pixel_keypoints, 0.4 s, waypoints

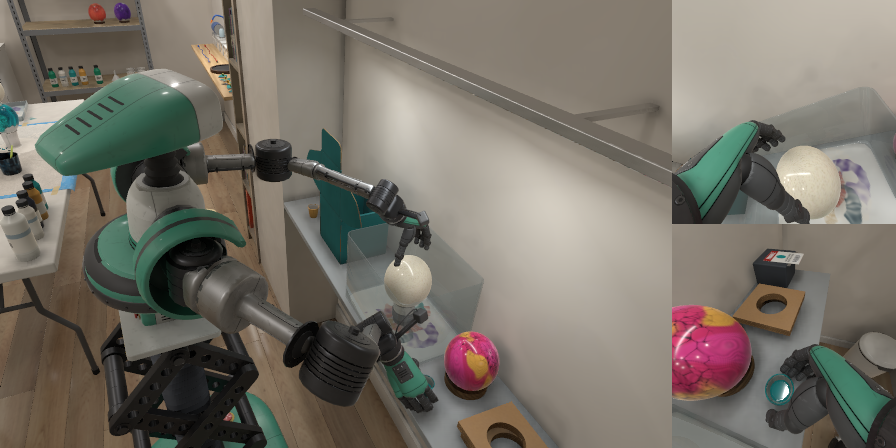R 209 381 1058, 39 45 80, 36 72 -59, 58, tips 15 10 124, 21 83 126, 4 83 125, -12 84 122, -28 86 109. L 200 74 1155, 4 87 50, -73 37 -58, 96, tips 15 15 122, 21 -97 125, 4 -98 125, -13 -97 121, -28 -99 105. Base. Camera 936, 2 -84 -55

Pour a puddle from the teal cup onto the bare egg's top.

R573725500580718498594758502t500500501i500500500m500500500l500500500 L578480500565552507586531494t500480503i500511500m500512500r500512500l501511504 B500500500
